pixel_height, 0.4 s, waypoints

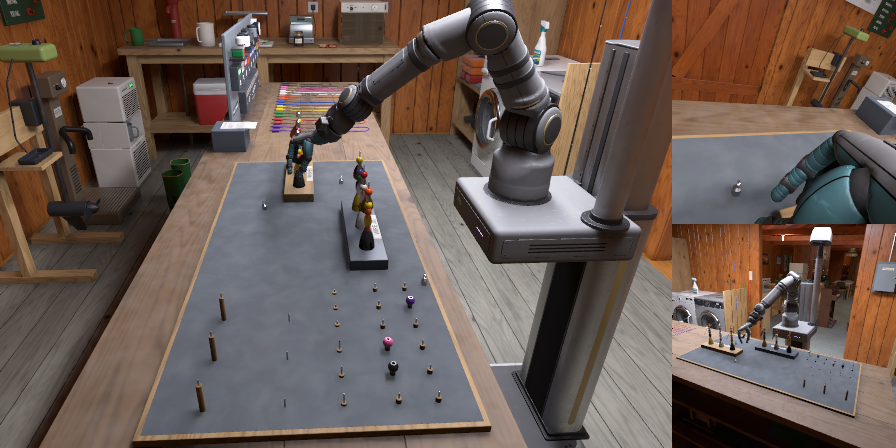R -96 421 1068, -30 91 -28, -72 -2 69, 8, tips 13 24 104, 13 54 106, 5 36 62. Base. Camera 535, 0 46 89, 100 0 0

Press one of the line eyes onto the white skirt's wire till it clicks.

R269188066496555502501t500500500i500500500m500500500 B500500500
